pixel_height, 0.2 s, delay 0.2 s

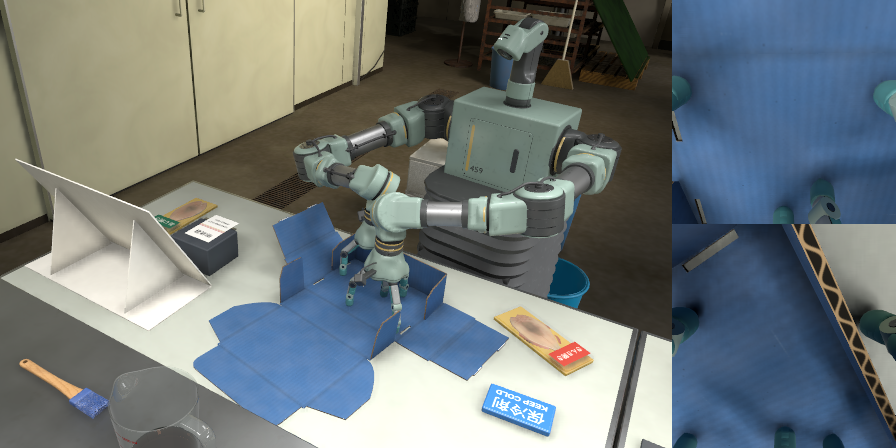R 118 787 1151, 0 100 0, 98 0 -20, 120, tips 0 -70 146, 56 32 148, -60 36 146. L 134 787 1031, -1 100 0, -98 -1 21, 132, tips 0 73 147, 66 -36 146, -64 -37 146. Base. Camera 803, 2 49 87, 100 -4 0

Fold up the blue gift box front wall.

R370280000504500498507t500500500i505504498m497500501 L382311000500499500485t500497501i493501502m504502502 B500500500
